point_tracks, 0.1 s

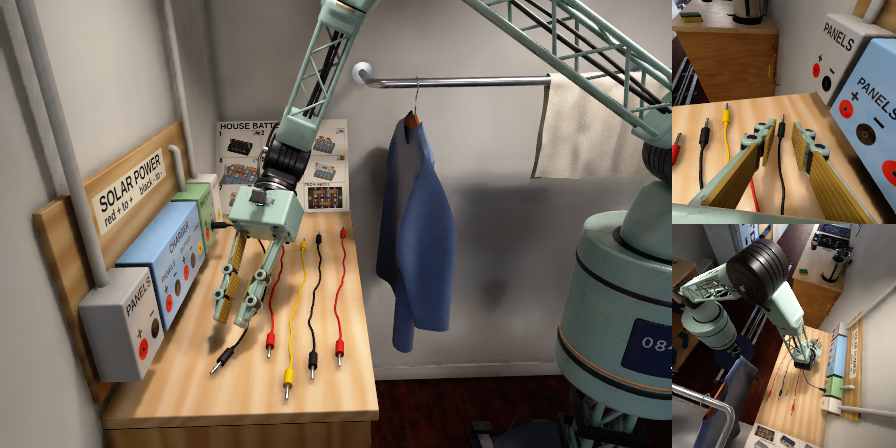R -185 159 793, -24 88 -40, -95 -12 30, 31. Base. Camera 541, -2 -91 -41
0: (253.7, 250.6, 0.842)
1: (245.3, 313.3, 0.786)
2: (220.8, 308.2, 0.801)
base: (0.000, 0.000, 0.000)

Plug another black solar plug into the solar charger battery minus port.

0: (253.6, 254.3, 0.840)
1: (245.1, 317.4, 0.784)
2: (220.6, 312.3, 0.799)
